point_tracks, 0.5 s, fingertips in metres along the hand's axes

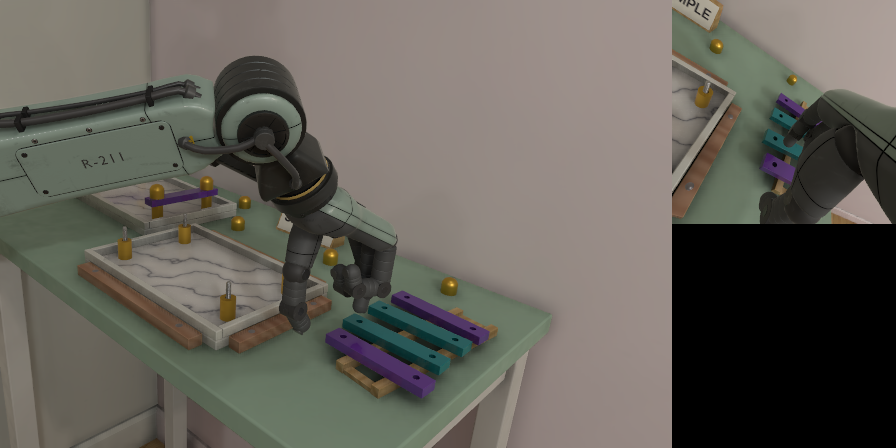R -4 96 633, -9 94 34, 75 -17 65, 44, tips 20 14 145, 20 101 150, 8 52 89, -14 48 80. Camera 1228, 9 -94 -33
0: (340.9, 207.3, 0.592)
1: (309.1, 316.6, 0.612)
2: (351.9, 301.6, 0.654)
3 thumb: (0.020, 0.014, 0.145)
4 index: (0.020, 0.101, 0.150)
5 middle: (0.008, 0.052, 0.089)
6 ring: (-0.014, 0.048, 0.080)

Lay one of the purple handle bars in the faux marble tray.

0: (393.9, 235.1, 0.579)
1: (365.9, 344.7, 0.602)
2: (393.5, 330.2, 0.636)
3 thumb: (0.022, 0.025, 0.129)
4 index: (0.021, 0.091, 0.134)
